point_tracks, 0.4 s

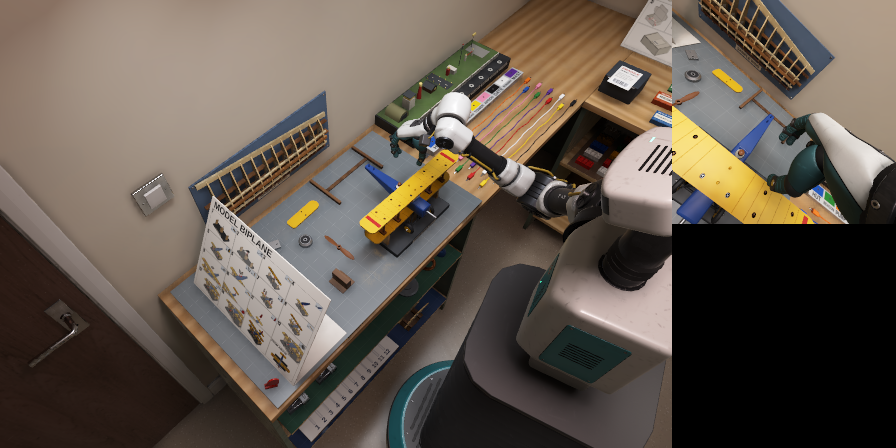R 203 -189 1344, 6 61 79, -80 -45 40, 55, tips 15 12 124, 23 82 126, 6 82 125, -10 40 66, -21 39 60. Base. Camera 2071, -4 -57 -82
0: (410.2, 122.4, 1.249)
1: (418.9, 160.8, 1.329)
2: (395.9, 150.5, 1.359)
3: (0.015, 0.012, 0.124)
4: (0.023, 0.082, 0.126)
5: (0.006, 0.082, 0.125)
6: (-0.010, 0.040, 0.066)
7: (-0.021, 0.039, 0.060)
base: (0.000, 0.000, 0.000)

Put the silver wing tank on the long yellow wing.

0: (412.3, 122.0, 1.247)
1: (420.8, 160.6, 1.327)
2: (397.7, 150.1, 1.357)
3: (0.015, 0.011, 0.124)
7: (-0.021, 0.039, 0.059)
base: (0.009, 0.008, 0.032)
